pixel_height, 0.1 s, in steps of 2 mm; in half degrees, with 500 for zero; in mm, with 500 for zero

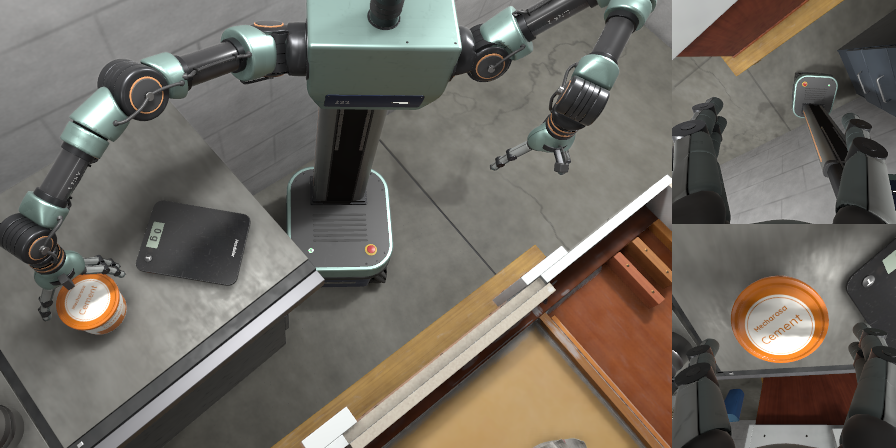R -445 1133 315, 8 99 -12, 78 1 63, 126, tips 0 -82 142, 12 81 143, -12 81 143. L 499 1007 586, 0 100 0, -100 0 -4, 126, tips 0 75 145, 12 -74 147, -12 -74 147. Camera 2235, 7 92 39, 100 -7 0

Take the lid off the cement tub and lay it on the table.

R080293551504494502500t500500500i500500500m500500500 L528164614500500500500
